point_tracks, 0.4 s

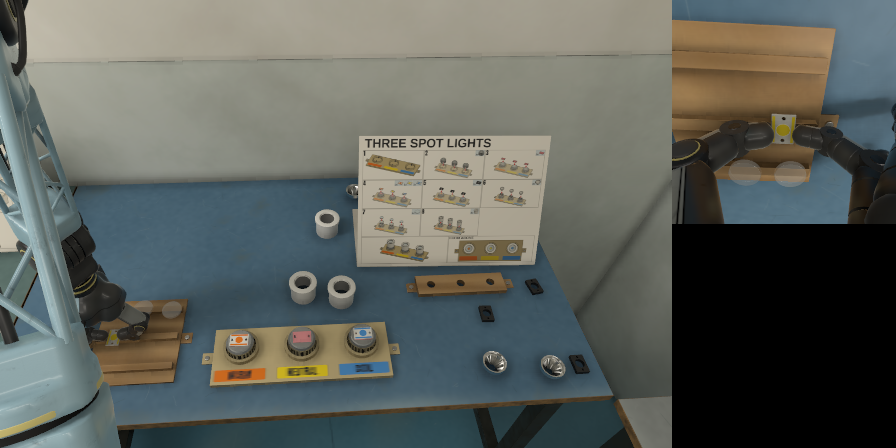R -445 226 952, -2 69 73, -100 3 -6, 17, tips 0 -22 158, 30 115 165, 0 19 160, -30 114 165. Base. Camera 873, 2 -69 -72
0: (91.4, 301.9, 0.864)
1: (122.1, 335.4, 0.953)
2: (102.9, 336.3, 0.951)
3: (0.000, -0.022, 0.158)
4: (0.030, 0.115, 0.165)
5: (0.000, 0.019, 0.160)
6: (-0.030, 0.114, 0.165)
base: (0.000, 0.000, 0.000)

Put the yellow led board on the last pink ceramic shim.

0: (90.5, 300.5, 0.861)
1: (117.5, 334.4, 0.949)
2: (106.0, 335.0, 0.948)
3: (0.000, -0.019, 0.157)
4: (0.030, 0.102, 0.173)
5: (0.000, 0.014, 0.157)
6: (-0.030, 0.102, 0.173)
